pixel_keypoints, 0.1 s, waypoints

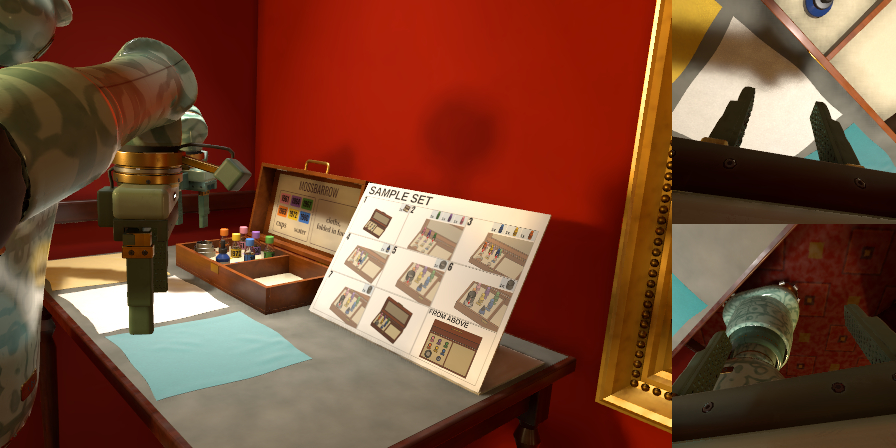R -189 77 555, -5 98 19, 19 20 -96, 110. L -324 -8 1214, -2 97 24, 94 10 -33, 55. Base. Camera 1200, 5 -98 -19

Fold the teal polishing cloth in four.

R314435501 L362416492378499490350493493 B500499521
